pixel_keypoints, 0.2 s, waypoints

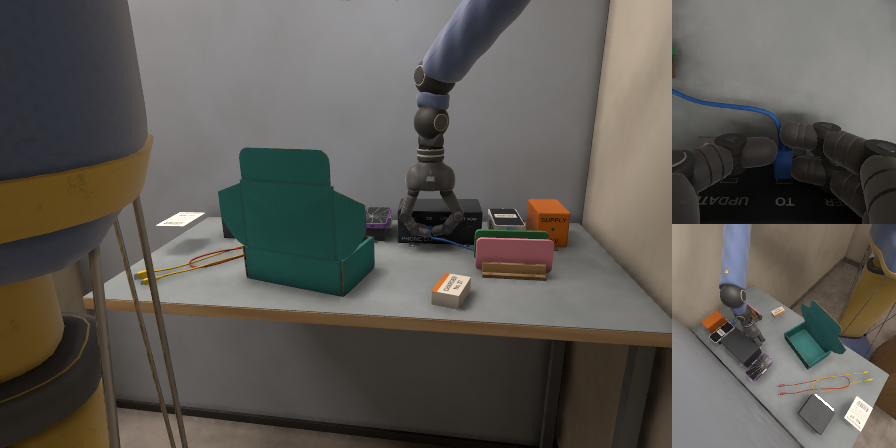R 221 25 1068, 4 95 30, -97 -3 25, 6, tips 0 -17 158, 15 6 160, -15 16 159. Base. Camera 400, -5 -95 -31

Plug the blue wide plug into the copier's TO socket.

R592438510595511511588511509t500518489i500484490m500485493 B500500500
